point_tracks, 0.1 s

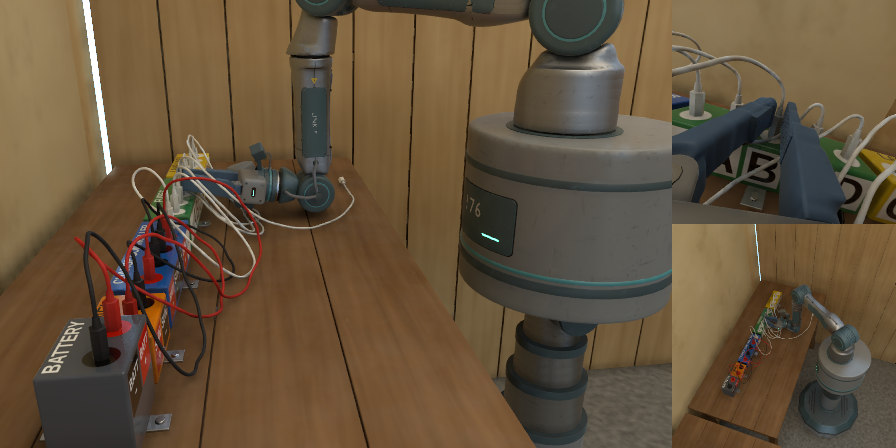R -283 -86 1100, -96 -7 -27, -24 -32 92, 11. Base. Camera 1160, 0 -94 -34
0: (246.8, 182.7, 1.133)
1: (181.9, 178.7, 1.086)
2: (181.9, 174.6, 1.115)
base: (0.000, 0.000, 0.000)

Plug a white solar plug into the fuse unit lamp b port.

0: (247.6, 184.8, 1.134)
1: (182.7, 181.6, 1.093)
2: (182.7, 178.8, 1.111)
